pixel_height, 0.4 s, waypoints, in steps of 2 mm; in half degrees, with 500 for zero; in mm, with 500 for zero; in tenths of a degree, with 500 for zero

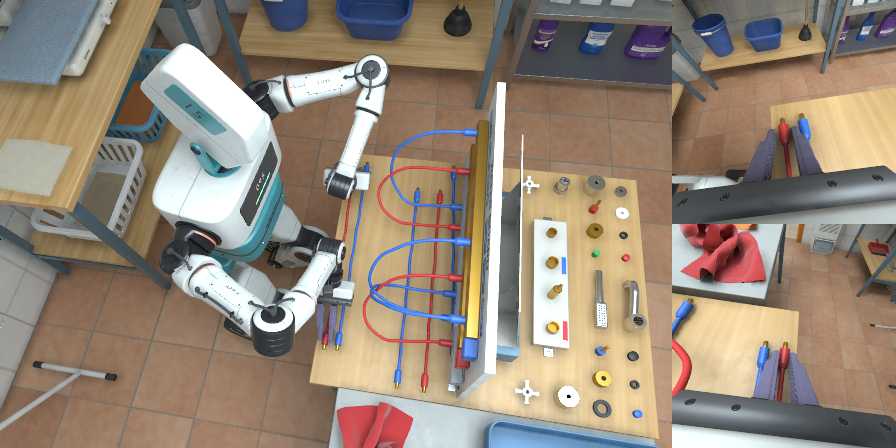R -140 1362 315, -12 76 -63, -98 -1 18, 17. L -57 1361 825, 11 76 64, 99 0 -17, 28. Base. Camera 2159, -7 90 43, 100 8 0

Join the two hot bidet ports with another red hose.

R325334399500500500483 L353170399500500500472 B500500500
